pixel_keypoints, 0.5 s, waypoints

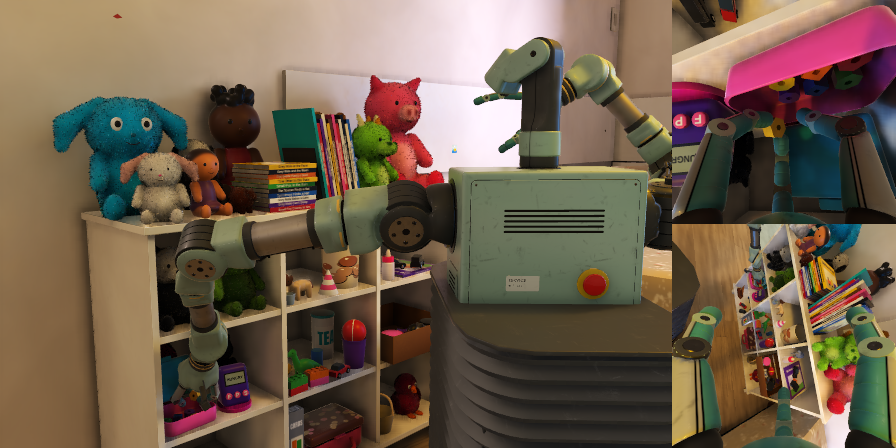R 373 -215 1374, -84 51 18, -10 -48 87, 142, tips 0 -82 147, 71 41 147, -71 41 147. L -346 412 1427, -31 70 64, -64 34 -69, 30, tips 0 25 147, 17 -13 145, -17 -13 145. Camera 657, -1 -99 -14

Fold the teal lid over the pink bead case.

R706318500672379500648343500 L366706489334767471374721510t500536500i535483501m466483501
